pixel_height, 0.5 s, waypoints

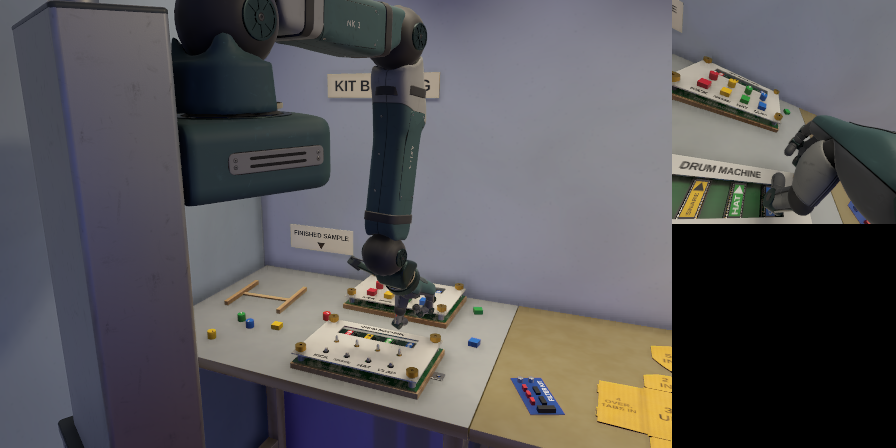R 150 485 1022, -5 98 21, 79 -9 61, 18, tips 17 24 106, 17 70 108, 6 43 74. Base. Camera 550, 0 26 97, 100 1 0

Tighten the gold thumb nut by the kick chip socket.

R378315065482442469501t500500500i500500500m500500500 B500500500
